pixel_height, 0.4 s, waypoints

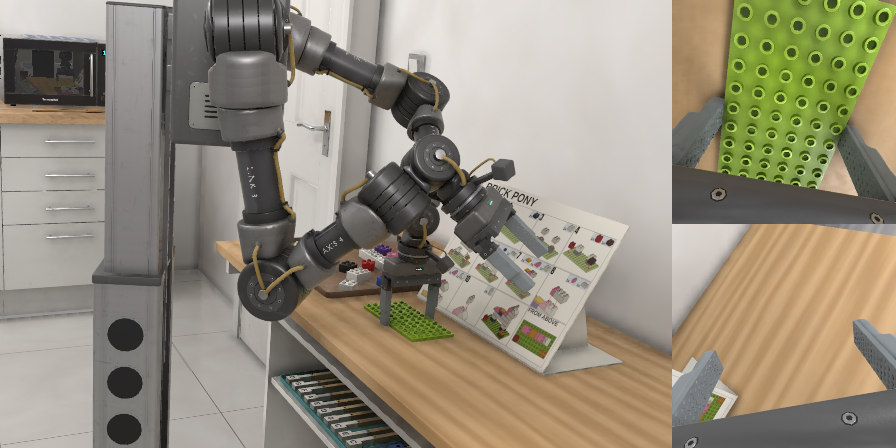R 309 314 1123, 76 63 -17, -36 19 -91, 110. L 186 553 1525, 0 100 0, -89 0 -45, 95. Base. Camera 566, 2 24 97, 100 -7 0

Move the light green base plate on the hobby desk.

R530264252 L407304037500500500490 B500500500
